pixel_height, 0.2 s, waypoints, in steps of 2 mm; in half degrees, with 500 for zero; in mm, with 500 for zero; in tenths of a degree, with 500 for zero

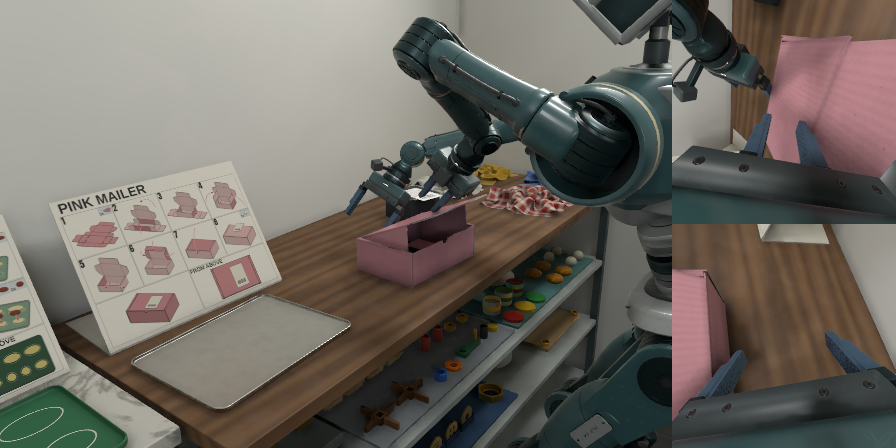R 54 486 1448, -60 77 -20, -66 -34 67, 110. L 200 396 1319, -45 76 46, 54 65 -53, 36. Base. Camera 1340, -1 32 95, 100 4 0

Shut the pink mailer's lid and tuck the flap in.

R364221427500500500500 L434212458499500499501 B500500500
